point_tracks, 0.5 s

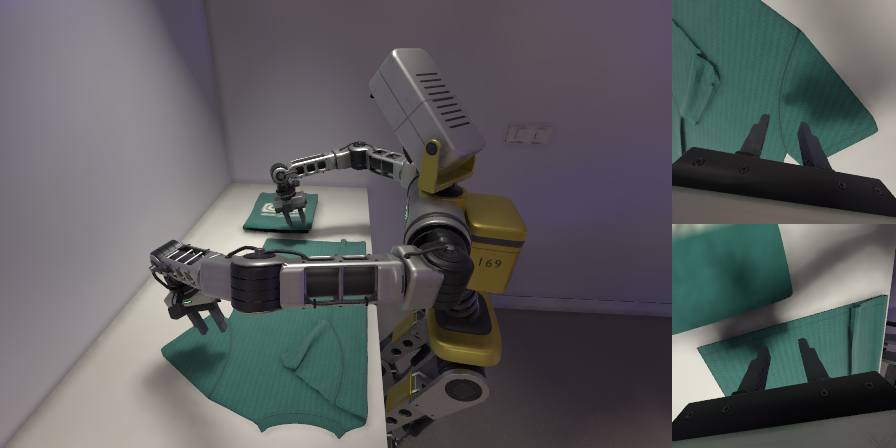R -142 4 1194, 24 85 47, 97 -18 -16, 40. L -294 248 769, 24 85 47, -97 18 17, 41. Base. Camera 685, 2 -87 -50
0: (286.8, 195.4, 1.138)
1: (289.2, 225.6, 1.199)
2: (304.6, 222.6, 1.189)
10: (189.1, 288.8, 0.712)
11: (200.7, 328.0, 0.774)
12: (223.6, 324.7, 0.764)
base: (0.000, 0.000, 0.000)

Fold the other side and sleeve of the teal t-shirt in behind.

0: (286.9, 195.4, 1.138)
1: (289.3, 225.5, 1.199)
2: (304.7, 222.6, 1.189)
10: (189.4, 288.8, 0.712)
11: (200.9, 328.0, 0.774)
12: (223.8, 324.7, 0.764)
base: (0.016, 0.000, 0.000)
